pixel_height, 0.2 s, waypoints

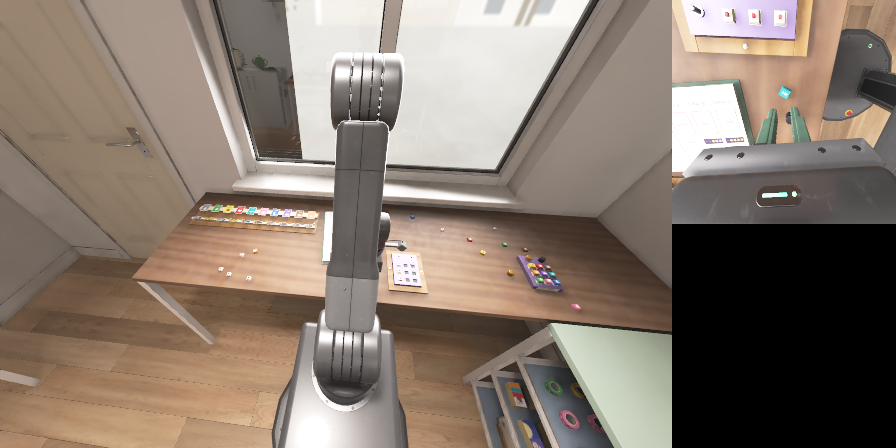R 117 672 450, 1 100 0, 2 0 -100, 19. Base. Camera 739, 0 70 72, 100 0 0

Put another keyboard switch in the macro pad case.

R354270066500494501500 B500500500
